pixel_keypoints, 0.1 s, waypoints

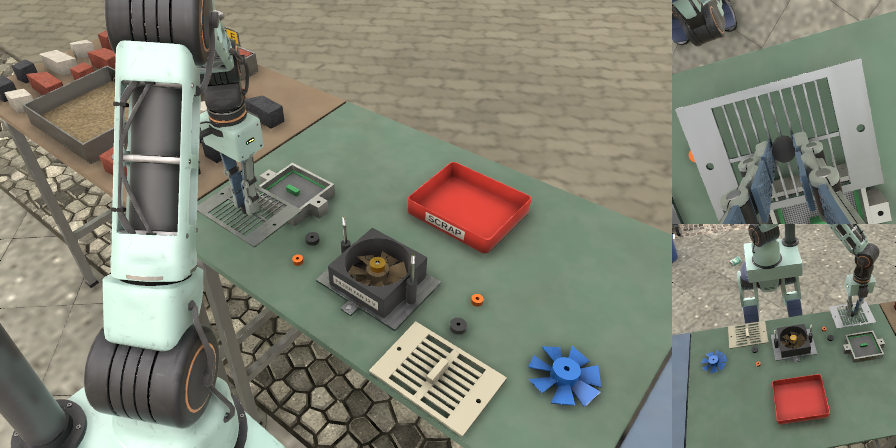R -170 -46 1117, 6 74 67, -75 -41 52, 20. Base. Camera 812, -6 -73 -68

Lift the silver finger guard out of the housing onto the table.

R391411537407489537396480533 B500501500
